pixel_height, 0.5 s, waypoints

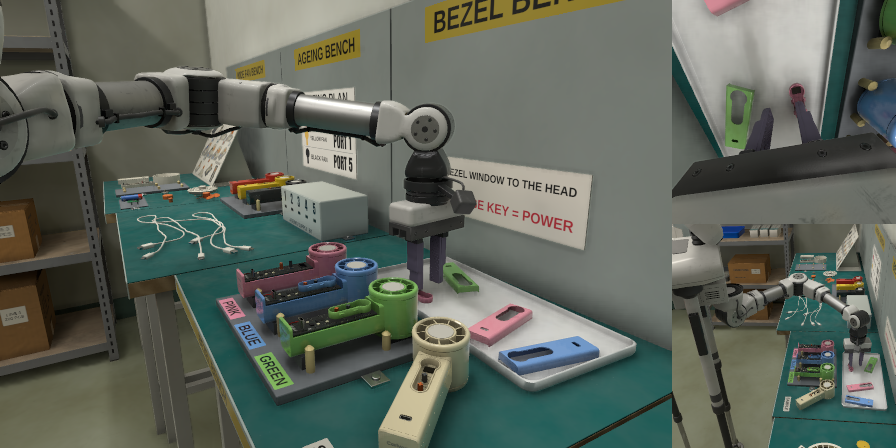R 128 261 649, 0 100 0, -82 0 -57, 32. Base. Camera 290, -1 26 97, 100 4 0

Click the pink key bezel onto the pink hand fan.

R416274036
